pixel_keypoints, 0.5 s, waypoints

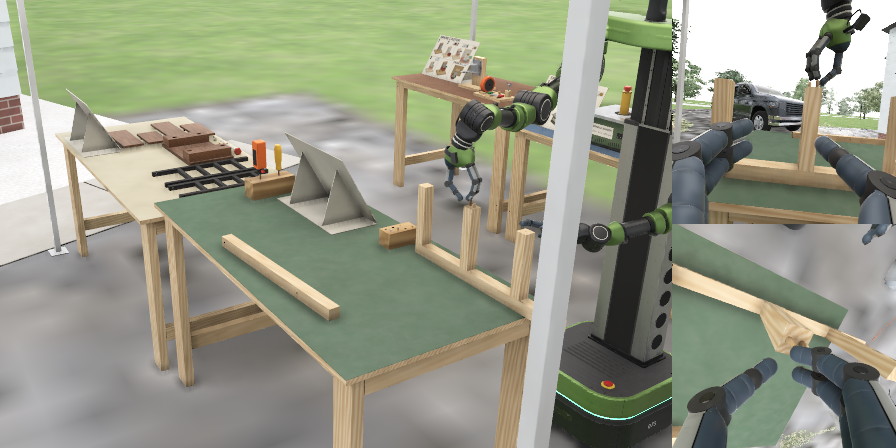R 378 -84 2169, 16 97 16, 84 -5 -54, 12, tips 0 -15 146, 12 14 145, -12 14 146. L 604 12 2258, -80 -4 -60, -55 -32 77, 59, tips 0 39 145, 12 -38 147, -12 -38 147. Base. Camera 1815, 0 -92 -38

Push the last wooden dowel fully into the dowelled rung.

R620410506620471507633469505t500500500i500500503m500500500 L719507500684498501706512498t500500500i500500500m500500500 B500500500
